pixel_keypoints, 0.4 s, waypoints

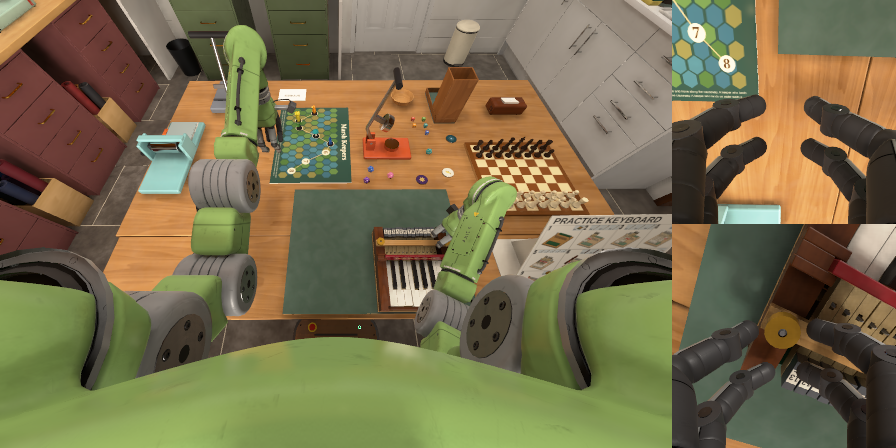R 363 42 756, -1 43 90, -88 42 -21, 34, tips 19 -26 146, 18 25 146, -18 17 146, -18 -15 147. L -196 -254 704, -1 45 89, 1 89 -45, 27, tips 18 22 147, 18 -21 147, -18 -21 147, -18 22 147. Base. Head 0 63. Camera 1577, 0 -45 -89

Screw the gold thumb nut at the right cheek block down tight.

R625494500612514497600520503t500503500i500497500m500504500r500494500 L426326500436388497438368503t500500500i500500500m500501500r500501500 B500500500 E500499
